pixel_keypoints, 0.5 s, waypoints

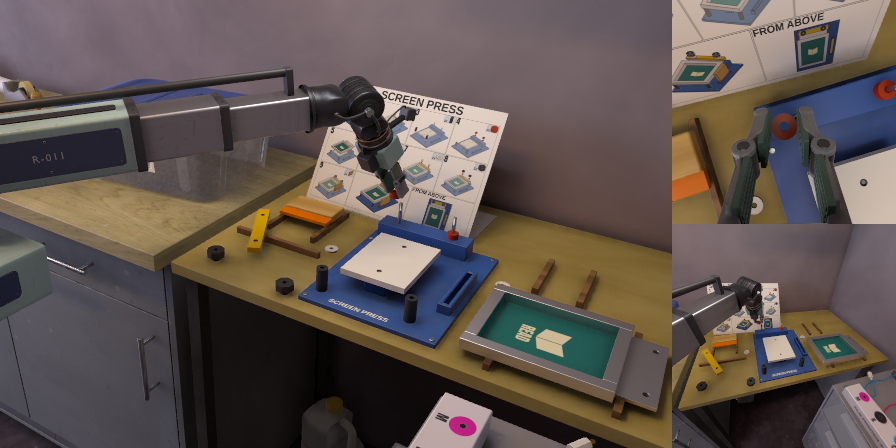R 120 -75 1318, 34 62 70, 70 33 -63, 22. Base. Camera 644, 4 -89 -45

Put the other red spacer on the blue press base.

R546383498561443492568448501 B500500500
